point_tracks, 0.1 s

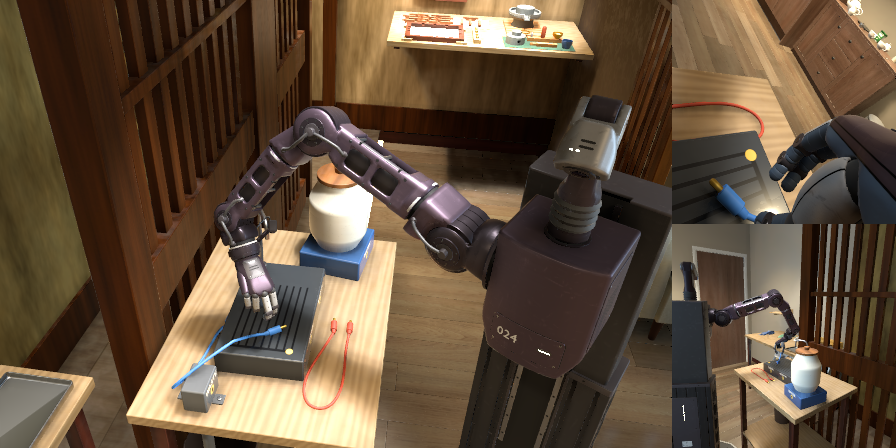R -146 174 1236, 1 81 58, 47 51 -72, 24, tips 13 21 104, 20 58 105, 5 58 105, -8 34 55, -18 33 50. Base. Camera 980, 2 -82 -57
0: (259.6, 262.1, 1.166)
1: (260.1, 300.6, 1.252)
2: (268.4, 313.7, 1.220)
3: (0.013, 0.021, 0.104)
4: (0.020, 0.058, 0.105)
5: (0.005, 0.058, 0.105)
6: (-0.008, 0.034, 0.055)
7: (-0.018, 0.033, 0.050)
base: (0.000, 0.000, 0.000)

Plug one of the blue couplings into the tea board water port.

0: (259.7, 261.5, 1.167)
1: (260.8, 300.1, 1.253)
2: (268.0, 313.4, 1.220)
3: (0.012, 0.021, 0.104)
4: (0.020, 0.059, 0.106)
5: (0.005, 0.057, 0.105)
6: (-0.008, 0.034, 0.056)
